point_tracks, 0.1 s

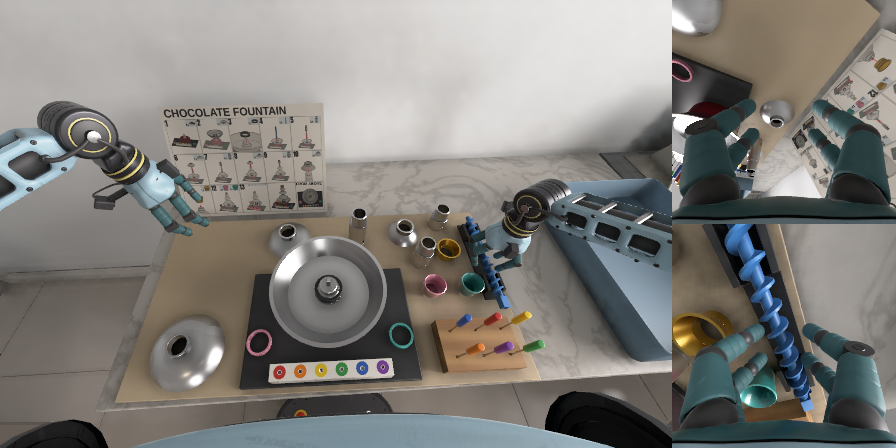R 379 86 676, 0 59 81, 96 22 -15, 39, tips 18 -28 131, 19 27 131, -19 28 131, -19 -28 131. L -298 -23 554, 23 47 85, -46 -72 52, 58, tips 19 38 131, 19 -37 131, -19 -37 131, -19 37 131. Base. Head -3 54. Camera 643, 0 -59 -81
0: (511.4, 230.3, 0.579)
1: (473.7, 254.7, 0.681)
2: (498.3, 260.2, 0.672)
3: (0.018, -0.028, 0.131)
4: (0.019, 0.027, 0.131)
5: (-0.019, 0.028, 0.131)
6: (-0.019, -0.028, 0.131)
10: (140.8, 175.3, 0.452)
11: (186.6, 199.0, 0.574)
12: (193.5, 225.5, 0.533)
13: (0.019, 0.038, 0.131)
14: (0.019, -0.037, 0.131)
15: (-0.019, -0.037, 0.131)
16: (-0.019, 0.037, 0.131)
base: (0.000, 0.000, 0.000)
head: (-0.047, 0.941)

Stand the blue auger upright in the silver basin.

0: (511.6, 230.3, 0.579)
1: (475.4, 255.0, 0.680)
2: (496.9, 259.8, 0.672)
3: (0.018, -0.024, 0.131)
4: (0.019, 0.022, 0.131)
5: (-0.019, 0.023, 0.131)
6: (-0.019, -0.023, 0.131)
10: (140.7, 175.3, 0.452)
11: (186.6, 198.9, 0.574)
12: (193.5, 225.5, 0.533)
13: (0.018, 0.038, 0.131)
14: (0.019, -0.037, 0.132)
15: (-0.019, -0.038, 0.132)
head: (-0.049, 0.941)
